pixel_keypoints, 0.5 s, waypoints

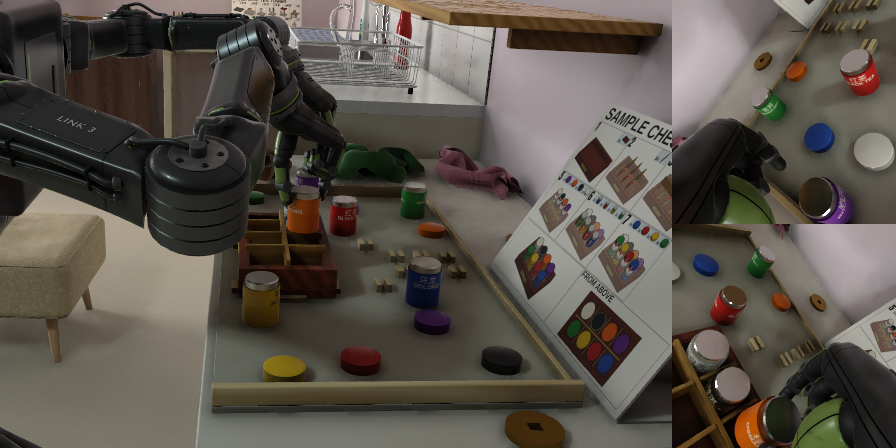R -42 -43 1048, -7 95 32, 80 -14 58, 26, tips 15 18 124, 15 73 125, 6 45 63, -10 43 56, -22 42 51. L -48 -143 1402, -7 95 31, -92 -18 36, 38, tips 15 -11 124, 15 -83 126, 6 -43 74, -10 -41 66, -21 -39 59. Base. Camera 1208, 6 -94 -32

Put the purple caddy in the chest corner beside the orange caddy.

R473325499459455504477451495t501512498i501489498m500499500r500499500l501499500 L477288498460381498487387498i500500500m500500500r500500500l500500499 B500500500
